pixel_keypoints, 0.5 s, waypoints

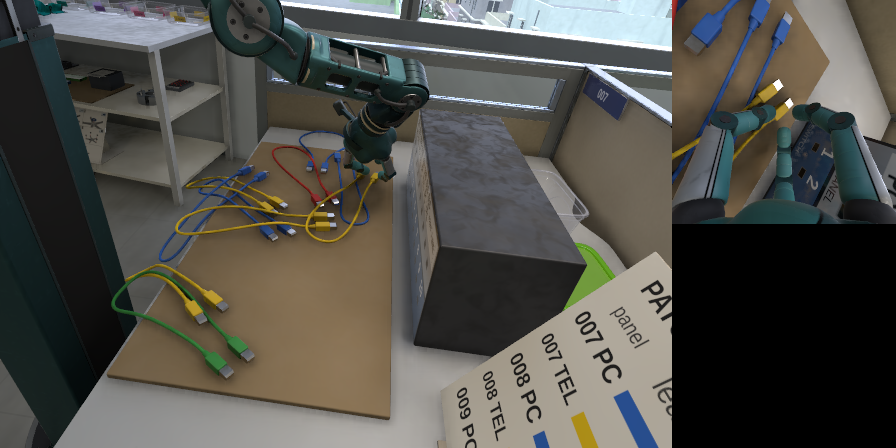R 83 -120 879, 17 37 91, 97 -20 -11, 24, tips 0 -20 152, 18 10 152, -18 10 152. Base. Camera 442, 7 -82 -57

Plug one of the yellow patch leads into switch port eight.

R532381524529429520546423521t500502500i498499500m502499500 B500500500
